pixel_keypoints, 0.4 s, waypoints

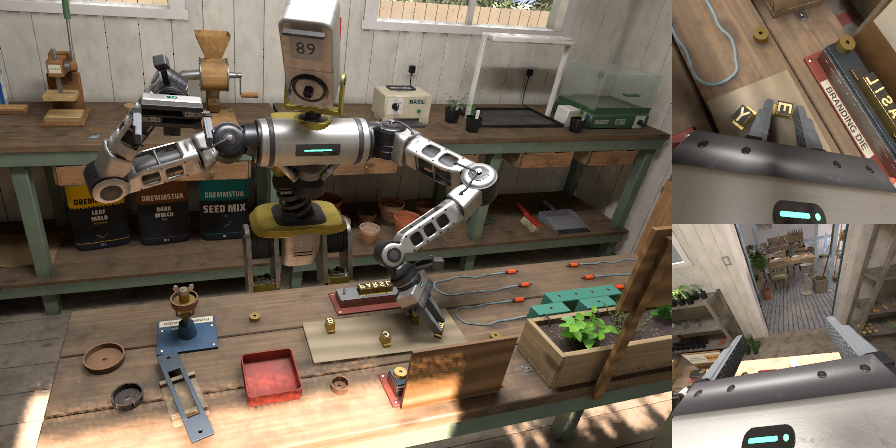R -292 -156 892, 28 66 -70, -93 2 -36, 110. L 243 237 1177, 57 81 15, -38 43 -82, 30. Base. Camera 1616, 9 -87 -48

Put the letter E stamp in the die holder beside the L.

R336322500 L572588502598654507601642495 B500500500
